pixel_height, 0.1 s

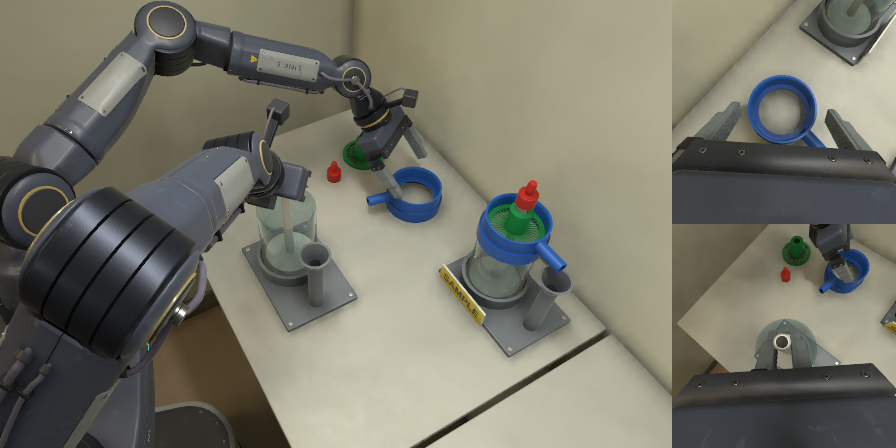R -73 658 609, 18 79 58, 95 0 -30, 15. L 151 788 763, 55 79 -28, -45 0 -89, 110. Base. Camera 869, 1 78 63, 100 -1 0

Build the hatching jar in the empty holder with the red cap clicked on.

R285187202500500500492 L408171081
